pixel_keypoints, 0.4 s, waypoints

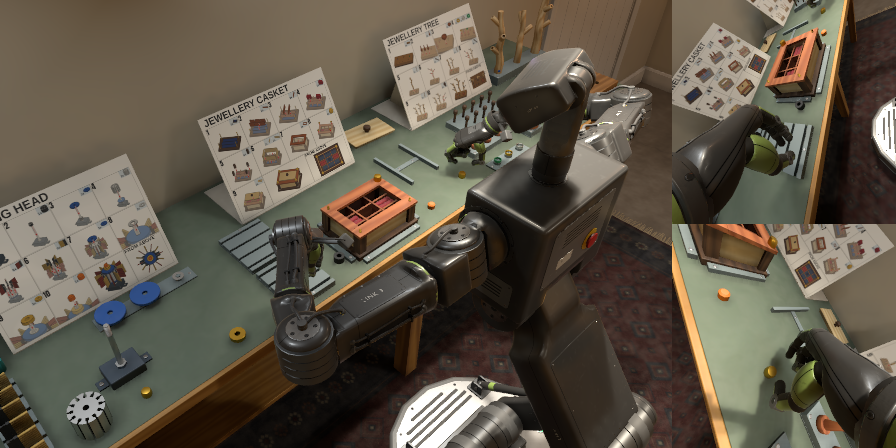R 375 -173 1813, 0 73 68, -99 -10 10, 23, tips 17 20 107, 17 74 108, 6 43 74, -10 40 66, -21 39 59. L -50 97 1392, 2 74 67, -13 66 -74, 13, tips 15 -33 124, 23 -61 125, 6 -61 126, -9 -40 66, -21 -39 59. Base. Camera 1125, -1 -75 -67

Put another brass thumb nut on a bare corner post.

R628379515628429514618427514t500500500m500500500r500500500l500500500 L474504500t500501500i501499501m500500500r500500500l500500500 B500500500
